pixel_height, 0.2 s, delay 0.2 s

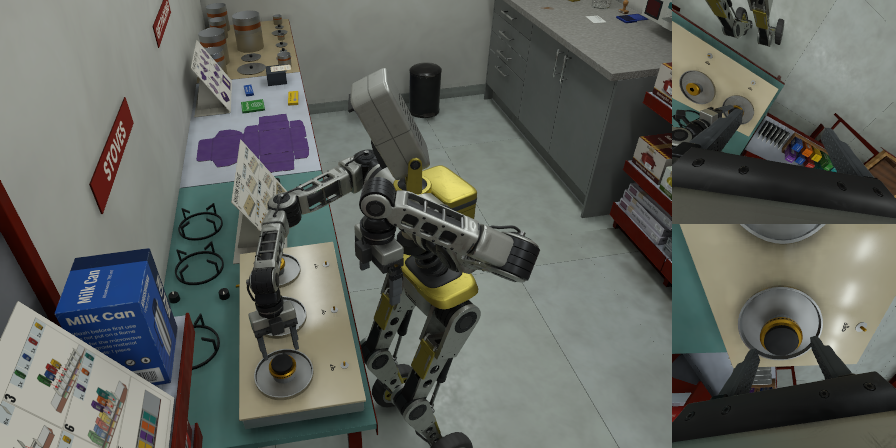R -214 1118 933, 8 98 -21, 93 0 37, 72. L 39 794 832, 0 100 0, 46 0 -89, 110. Base. Camera 1285, -4 61 79, 100 6 0

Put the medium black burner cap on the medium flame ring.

R285325187504526501500 L378280490 B500500500
